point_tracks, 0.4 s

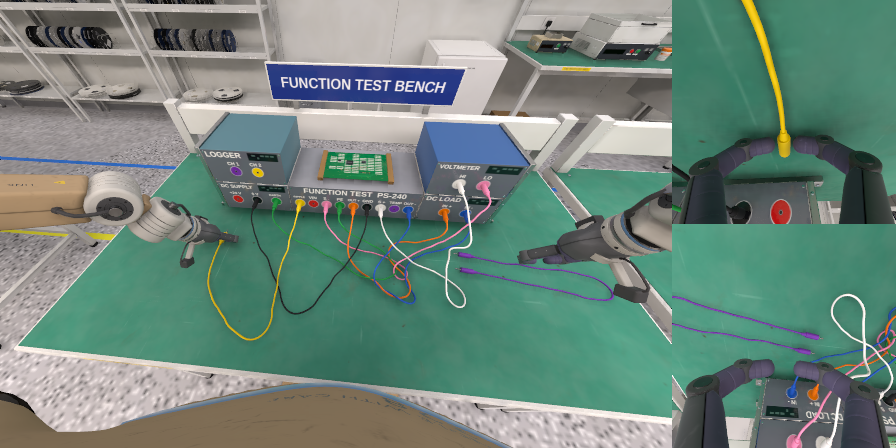R 403 75 455, 0 39 92, -100 0 -1, 19, tips 0 -18 130, 0 18 130. L -325 44 660, 6 22 97, -99 -10 9, 18, tips 0 17 129, 0 -17 130. Base. Camera 1383, 0 -64 -77
0: (599.8, 241.7, 0.345)
1: (544.9, 260.3, 0.456)
2: (525.8, 260.4, 0.455)
3: (0.000, -0.018, 0.130)
4: (0.000, 0.018, 0.130)
10: (196.3, 230.3, 0.543)
11: (217.4, 237.4, 0.662)
12: (229.6, 238.8, 0.658)
13: (0.000, 0.017, 0.129)
14: (0.000, -0.017, 0.130)
base: (0.000, 0.000, 0.000)

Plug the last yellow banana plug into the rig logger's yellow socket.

3: (0.000, -0.019, 0.130)
4: (0.000, 0.017, 0.130)
10: (196.5, 230.7, 0.544)
11: (218.9, 237.9, 0.662)
12: (228.4, 238.9, 0.659)
13: (0.000, 0.016, 0.130)
14: (0.000, -0.013, 0.130)
